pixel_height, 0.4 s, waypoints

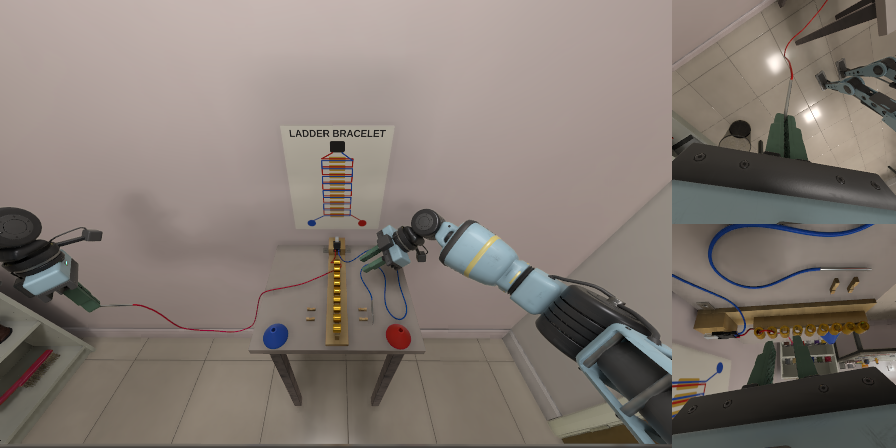R 87 511 428, -70 71 0, 12 12 -99, 25. L -546 457 267, 15 98 -10, 72 -18 -67, 3. Base. Head 0 40. Camera 620, 0 64 77, 100 0 0

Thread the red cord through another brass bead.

R365262109 L151302149492483485497 B500500500
